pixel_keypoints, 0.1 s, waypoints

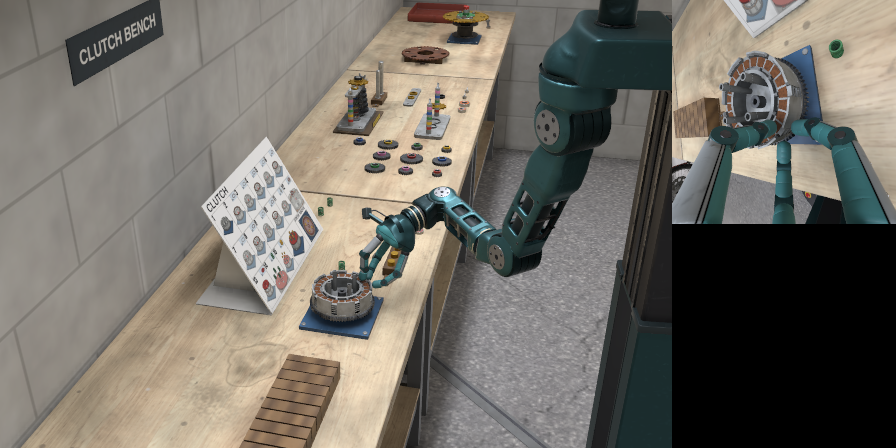R 79 123 1838, -52 85 11, 70 35 62, 22, tips 0 -19 152, 17 10 152, -17 10 152. Base. Camera 1905, -2 -88 -47

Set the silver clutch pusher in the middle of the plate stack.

R561499495527560494541570496t500500500i501500500m499500500 B500500500
